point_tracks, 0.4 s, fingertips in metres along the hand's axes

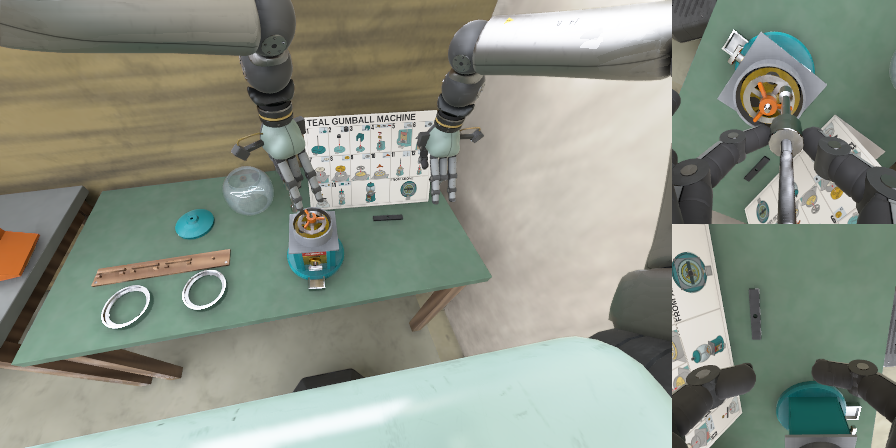R 250 -134 682, 0 60 80, 15 79 -59, 35, tips 0 -28 129, 23 99 132, 0 26 131, -23 103 129. L -106 -99 564, 0 61 79, -62 -62 48, 19, tips 0 21 144, 23 -78 145, 0 -16 146, -23 -86 142. Base. Camera 728, 0 -60 -80
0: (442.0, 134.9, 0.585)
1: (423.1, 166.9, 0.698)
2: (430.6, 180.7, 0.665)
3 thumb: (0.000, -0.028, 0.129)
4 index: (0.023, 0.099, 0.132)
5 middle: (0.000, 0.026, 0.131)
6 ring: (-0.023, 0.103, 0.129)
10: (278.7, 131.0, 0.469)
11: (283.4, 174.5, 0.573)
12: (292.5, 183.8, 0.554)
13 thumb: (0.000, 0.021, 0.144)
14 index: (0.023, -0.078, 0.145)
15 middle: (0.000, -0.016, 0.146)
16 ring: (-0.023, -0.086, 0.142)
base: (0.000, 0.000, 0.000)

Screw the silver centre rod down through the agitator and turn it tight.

0: (442.1, 134.9, 0.585)
1: (423.2, 166.9, 0.698)
2: (430.8, 180.7, 0.665)
4 index: (0.023, 0.103, 0.128)
10: (301.4, 129.7, 0.471)
11: (304.1, 174.5, 0.573)
12: (309.0, 180.9, 0.560)
13 thumb: (0.000, 0.009, 0.141)
14 index: (0.023, -0.077, 0.145)
15 middle: (0.000, 0.001, 0.139)
